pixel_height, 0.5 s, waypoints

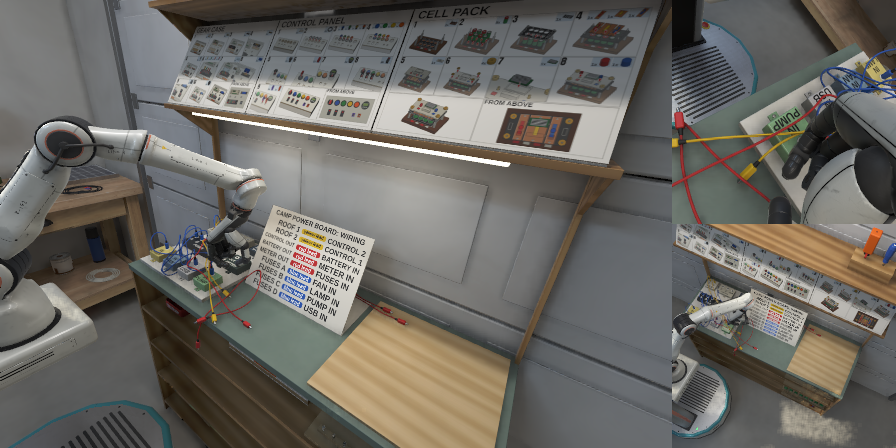R -302 556 857, 27 96 -8, -94 28 18, 10, tips 24 44 154, 25 89 157, 9 61 105, -14 57 93, -30 55 85. Base. Camera 662, 3 40 91, 100 -6 0

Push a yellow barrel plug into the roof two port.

R237284030521461527499t500499500i500500500m500500500r500500500l500500500 B500500500
